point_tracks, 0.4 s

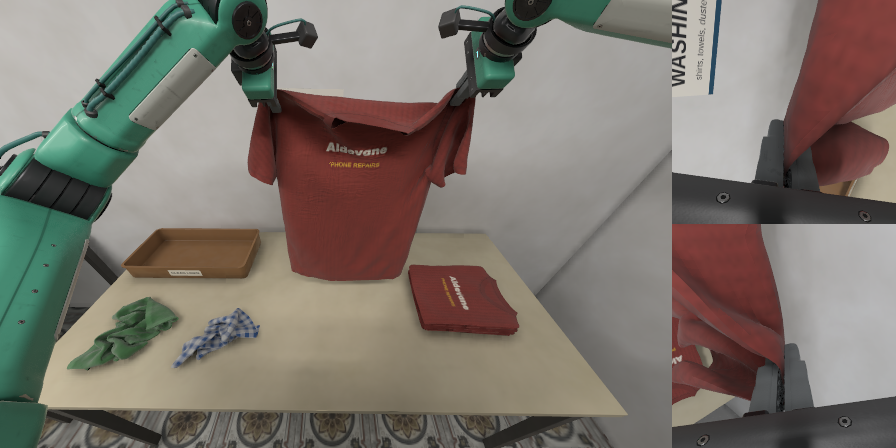R 258 -270 476, -1 12 99, -2 -99 12, 3. L -132 -261 489, 1 11 99, 3 99 -11, 3. Base. Head 0 38. Camera 1608, 0 -79 -62
0: (497.0, 44.7, 0.357)
1: (456.6, 101.2, 0.475)
2: (455.6, 91.3, 0.478)
10: (254.6, 57.0, 0.370)
11: (274.7, 108.4, 0.488)
12: (274.7, 98.7, 0.490)
base: (0.000, 0.000, 0.000)
head: (0.001, 0.663)

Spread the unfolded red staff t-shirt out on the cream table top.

0: (497.3, 48.1, 0.360)
1: (457.6, 102.4, 0.478)
2: (457.0, 93.6, 0.480)
10: (253.4, 50.9, 0.367)
11: (272.9, 104.0, 0.485)
12: (273.3, 95.2, 0.488)
head: (0.001, 0.661)
